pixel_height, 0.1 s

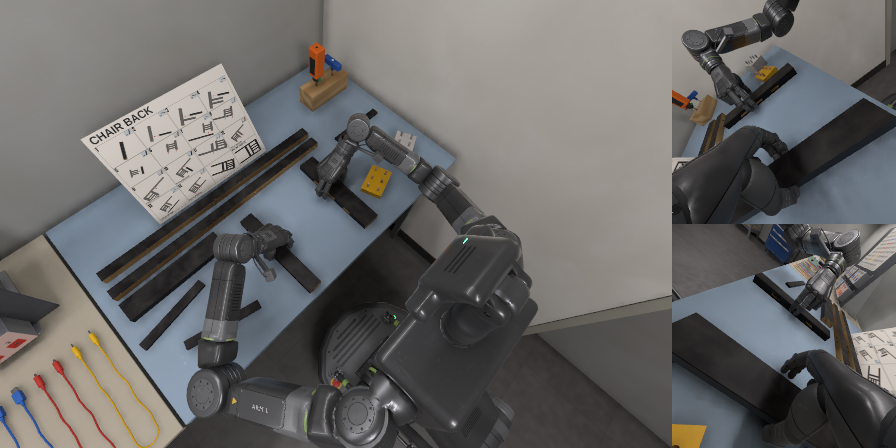R 51 910 565, 0 100 0, -70 0 -71, 76, tips 15 1 125, 24 93 126, 6 92 125, -10 40 66, -21 39 59. L -110 911 334, 0 100 1, -69 0 -73, 37, tips 15 -20 124, 24 -72 125, 6 -72 125, -10 -40 60, -21 -39 54. Base. Camera 930, 6 90 43, 100 -7 0

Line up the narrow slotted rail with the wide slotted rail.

R332186022500500500503t500497500i500503500m500503500r500500500l501500500 L278250019500500500485t502472492i498514497m499513496r500499497l500499498 B500500500
